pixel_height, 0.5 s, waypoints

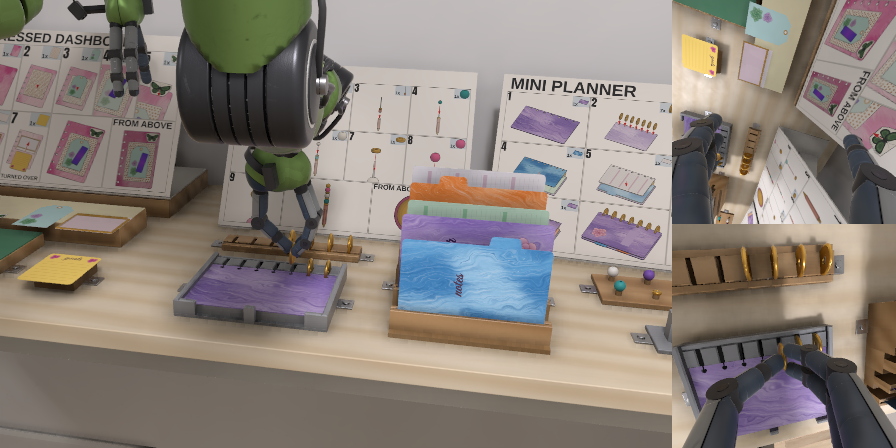R -52 375 910, 17 98 6, 97 -16 -18, 0, tips 0 -7 144, 12 7 146, -12 8 146. L -318 187 1128, 8 100 -3, -5 3 100, 126, tips 0 75 145, 12 -74 147, -12 -74 147. Base. Camera 434, 1 35 94, 100 -3 0

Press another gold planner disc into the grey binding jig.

R291248051498496495500t500525484i500476486m500477487 L136080247 B500500500
